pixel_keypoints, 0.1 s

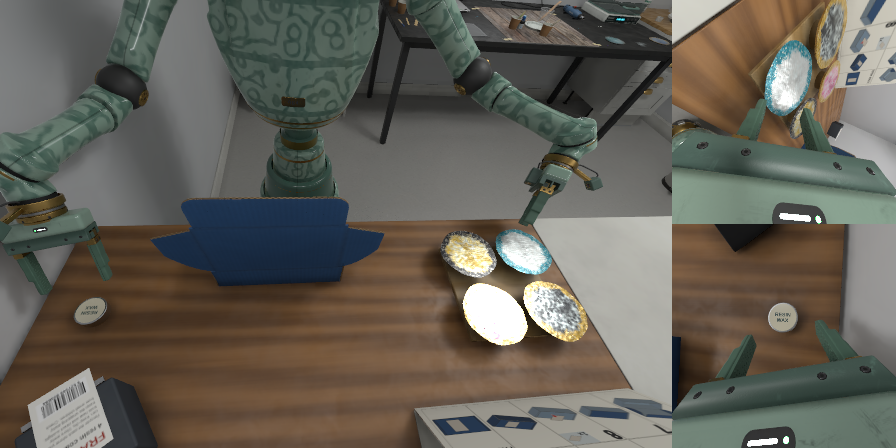R -467 99 537, 10 92 38, -94 21 -27, 84. L 450 -11 702, -44 89 11, -38 -7 -92, 48. Base. Camera 1395, 8 -61 -79

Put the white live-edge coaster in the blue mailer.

R210488501273570501206592501 L724431507701498511692499513 B500500500
